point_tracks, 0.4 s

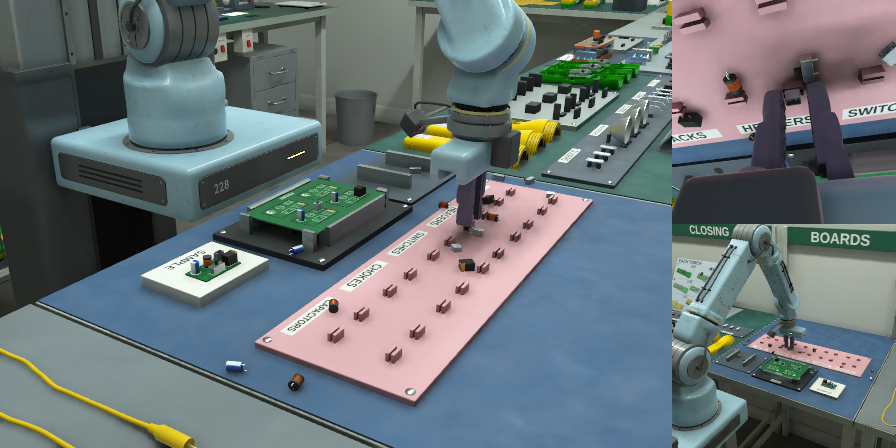R 156 -17 817, 0 92 38, -54 32 -78, 16. Base. Camera 319, 0 -92 -38
0: (479.8, 104.1, 0.771)
1: (477.3, 203.4, 0.831)
2: (465.0, 212.7, 0.803)
base: (0.000, 0.000, 0.000)

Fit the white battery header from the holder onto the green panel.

0: (480.0, 104.0, 0.772)
1: (474.8, 205.3, 0.825)
2: (468.0, 210.5, 0.810)
